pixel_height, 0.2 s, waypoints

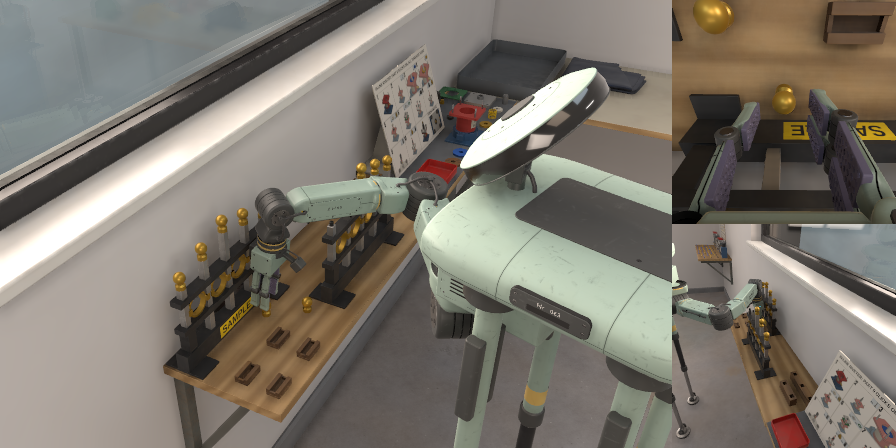R -160 1033 1290, -12 99 7, -46 0 -89, 46. Base. Camera 1096, 0 55 84, 100 0 0

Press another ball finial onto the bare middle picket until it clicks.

R265301037499501500500 B500500500
